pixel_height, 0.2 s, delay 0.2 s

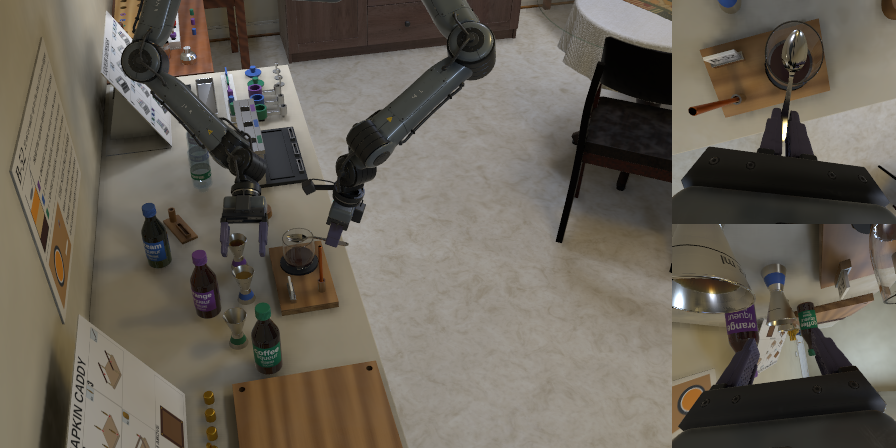R -236 1132 1328, -2 50 -87, 100 0 -2, 74. L -35 1144 1379, -26 96 6, 23 0 97, 11. Base. Camera 1251, -2 62 78, 100 3 0

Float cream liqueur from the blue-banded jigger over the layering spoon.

R242269087500500500500 L332237107500500500489
